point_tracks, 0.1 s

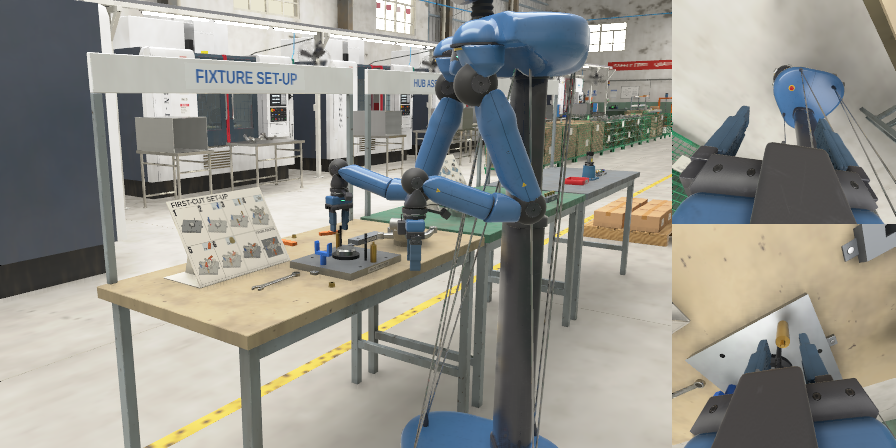R 12 13 2298, 0 98 20, 83 -12 55, 42. L 216 104 1683, 1 98 20, 4 -20 98, 94. Base. Camera 1432, -1 -98 -20
0: (338.0, 195.3, 2.274)
1: (331.3, 227.5, 2.281)
2: (344.8, 225.5, 2.316)
10: (413.4, 217.9, 1.659)
11: (411.1, 255.0, 1.739)
12: (414.4, 265.7, 1.627)
base: (0.000, 0.000, 0.000)

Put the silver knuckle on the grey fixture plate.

0: (343.8, 183.9, 2.275)
1: (335.0, 215.5, 2.290)
2: (350.0, 214.7, 2.313)
10: (413.5, 217.9, 1.659)
11: (411.1, 255.1, 1.739)
12: (414.5, 265.7, 1.627)
